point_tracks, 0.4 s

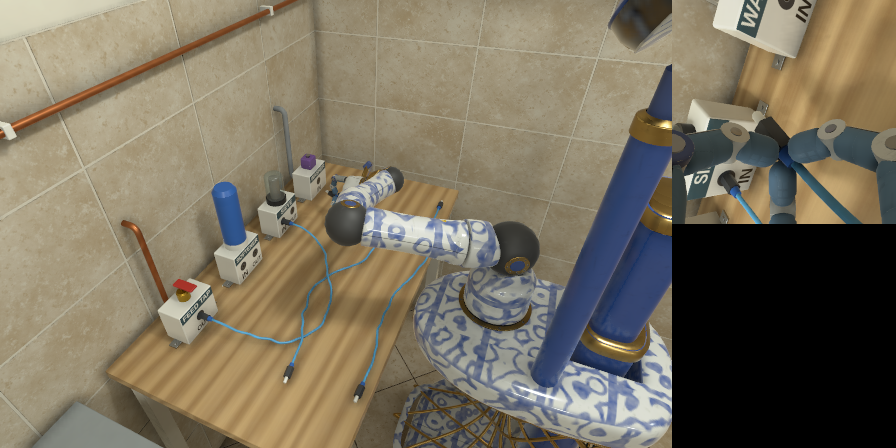R -2 -88 1397, -60 12 79, 46 86 21, 9, tips 0 -13 131, 12 5 132, -11 5 132. Camera 907, -3 -78 -63
0: (358.5, 188.2, 1.302)
1: (332.2, 191.0, 1.394)
2: (336.4, 199.2, 1.400)
3: (0.000, -0.013, 0.131)
4: (0.012, 0.005, 0.132)
5: (-0.011, 0.005, 0.132)

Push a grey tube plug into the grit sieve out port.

0: (345.1, 193.4, 1.317)
1: (315.6, 201.2, 1.392)
2: (319.1, 206.3, 1.399)
3: (0.000, -0.013, 0.132)
4: (0.006, 0.004, 0.128)
5: (-0.006, 0.004, 0.129)
